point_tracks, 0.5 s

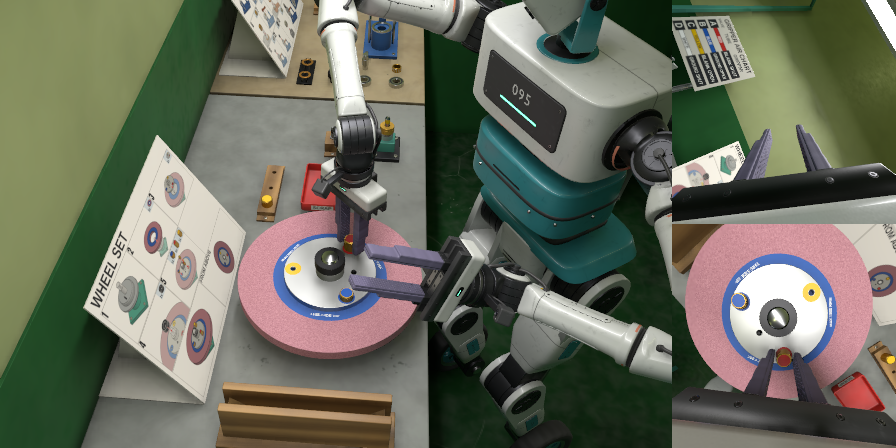R 29 33 1331, -1 70 71, -65 -55 53, 34. L 43 62 975, -88 -16 -45, 38 -80 -47, 45. Base. Camera 1102, 1 -70 -71
0: (351.8, 194.7, 1.245)
1: (359.2, 248.1, 1.317)
2: (340.9, 232.3, 1.345)
10: (435.0, 277.7, 1.028)
11: (375.2, 248.9, 0.960)
12: (356.5, 284.3, 0.990)
base: (0.000, 0.000, 0.000)

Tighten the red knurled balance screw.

0: (351.5, 194.5, 1.245)
1: (363.6, 237.6, 1.335)
2: (336.5, 242.1, 1.327)
10: (434.9, 277.7, 1.029)
11: (375.2, 248.9, 0.960)
12: (356.5, 284.3, 0.990)
